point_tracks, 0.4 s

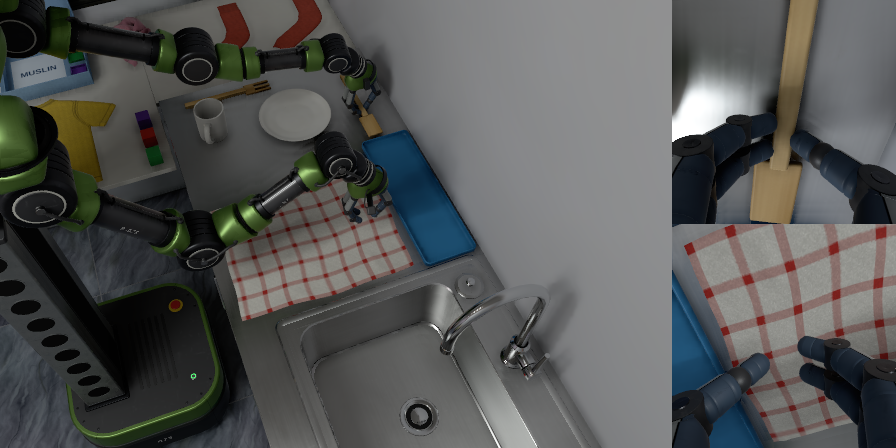R 70 -25 1511, 1 56 83, -99 14 -9, 21, tips 0 -20 145, 12 19 146, -12 19 146. L 72 -328 1815, 6 55 84, 91 -37 18, 10, tips 0 13 144, 12 -13 146, -12 -14 146. Base. Camera 1334, -1 -56 -83
0: (366.9, 180.7, 1.411)
1: (373.9, 211.0, 1.512)
2: (356.4, 213.6, 1.509)
3: (0.000, -0.020, 0.145)
4: (0.012, 0.019, 0.146)
5: (-0.012, 0.019, 0.146)
10: (359.9, 73.8, 1.715)
11: (365.7, 103.7, 1.818)
12: (356.1, 107.3, 1.813)
13: (0.000, 0.013, 0.144)
14: (0.012, -0.013, 0.146)
15: (-0.012, -0.014, 0.146)
base: (0.000, 0.000, 0.000)

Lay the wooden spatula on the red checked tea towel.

0: (366.8, 180.7, 1.411)
1: (373.9, 211.0, 1.512)
2: (356.3, 213.6, 1.509)
10: (357.7, 70.5, 1.692)
11: (362.1, 101.6, 1.794)
12: (355.6, 104.0, 1.790)
13: (0.000, -0.009, 0.132)
14: (0.012, 0.005, 0.137)
15: (-0.012, 0.004, 0.138)
